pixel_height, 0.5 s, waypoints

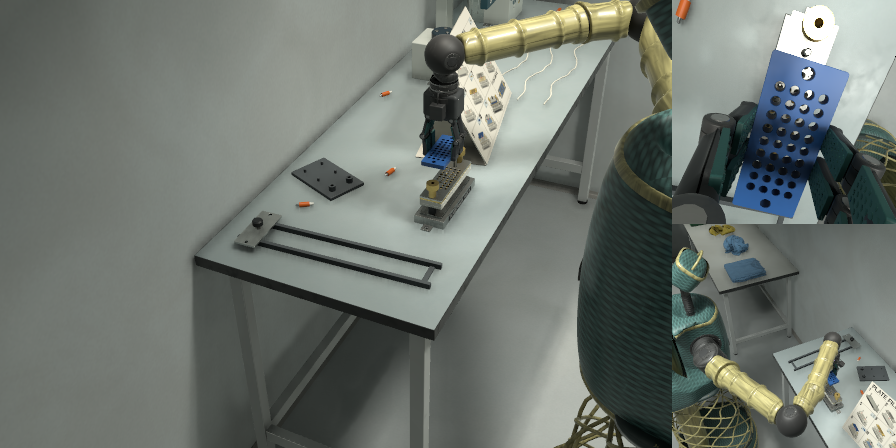R 196 969 1637, 1 100 -1, 89 -1 -46, 55. Base. Camera 1140, -3 58 81, 100 5 0

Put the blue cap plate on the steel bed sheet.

R446153142501500499492 B500500500
